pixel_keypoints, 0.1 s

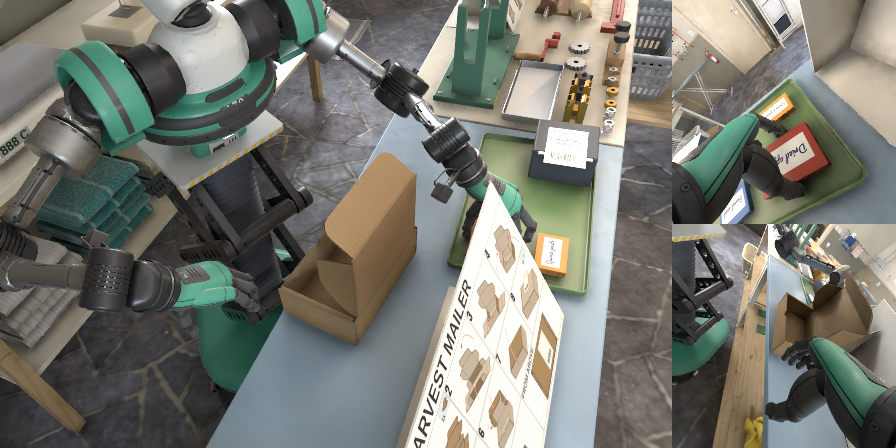R -180 134 806, 8 68 73, 74 -53 41, 70, tips 15 4 124, 21 90 125, 4 89 125, -13 90 122, -28 92 108. L 295 24 996, 9 69 72, -93 -20 32, 83, tips 15 2 125, 23 -97 127, 6 -97 125, -10 -40 66, -21 -39 60. Base. Camera 784, -9 -68 -73

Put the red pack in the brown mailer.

R359556500355659499406603501t500500500m500500500r500500500l500500500 L664449501630510500682527502t500496500i500497498m500505501r500500500l500500500 B500500500
